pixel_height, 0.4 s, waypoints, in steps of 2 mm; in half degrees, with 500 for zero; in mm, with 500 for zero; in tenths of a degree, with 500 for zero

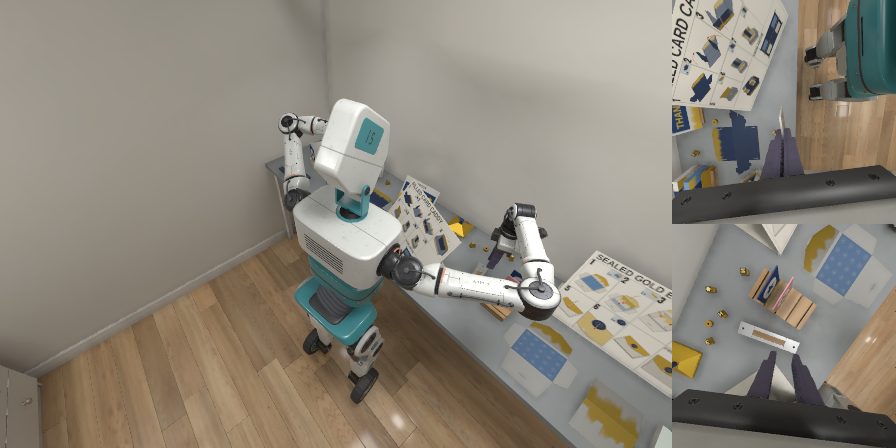R 567 891 632, 0 100 0, -48 0 -88, 29. L 91 781 956, 0 100 0, -68 0 -73, 2. Base. Camera 1909, -2 72 69, 100 3 0

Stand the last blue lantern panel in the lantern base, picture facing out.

R528271485500551500500 L361187564500500500498 B500500500
